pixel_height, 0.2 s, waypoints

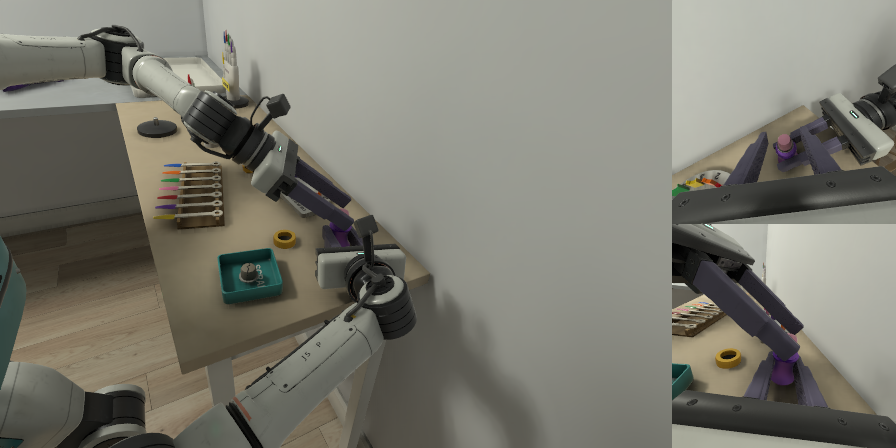R 44 416 553, -20 29 94, 98 0 21, 32. L 47 359 543, 82 57 2, 3 0 -100, 58. Base. Camera 437, 6 58 81, 100 -10 0

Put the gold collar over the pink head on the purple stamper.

R337232021500500500468 L332202091496496505500 B500500500
